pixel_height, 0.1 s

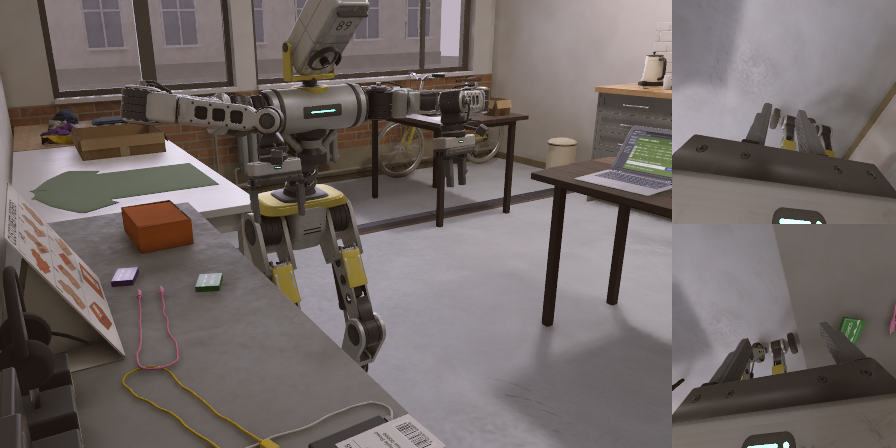R -136 390 1267, 7 99 -12, -90 1 -43, 95. L 312 392 1528, 7 99 -12, -82 -2 -57, 34. Base. Camera 563, -1 31 95, 100 2 0

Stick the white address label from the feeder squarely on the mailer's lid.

R279213173500500500500 L455181171500500500500 B543500500
